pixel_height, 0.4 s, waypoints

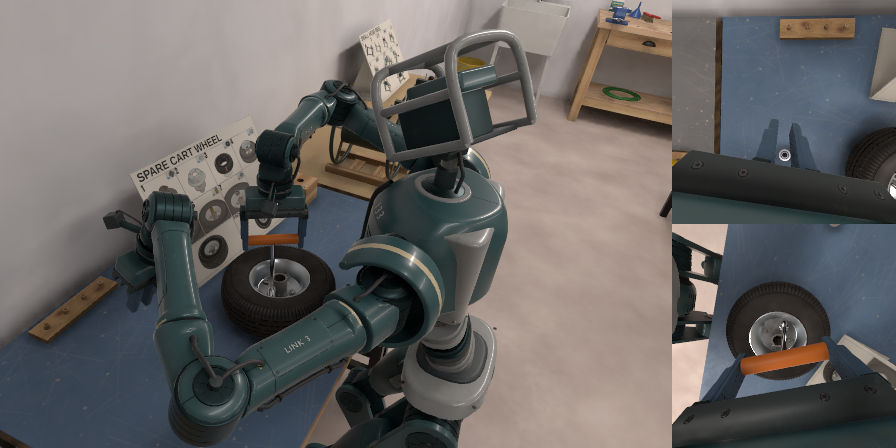R -65 634 849, 0 100 0, -98 0 -20, 100. L -279 652 673, -33 94 5, 54 14 83, 17. Base. Camera 844, 6 56 83, 100 -10 0

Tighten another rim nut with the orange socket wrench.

R272241209500613500490 L139300192 B500500500
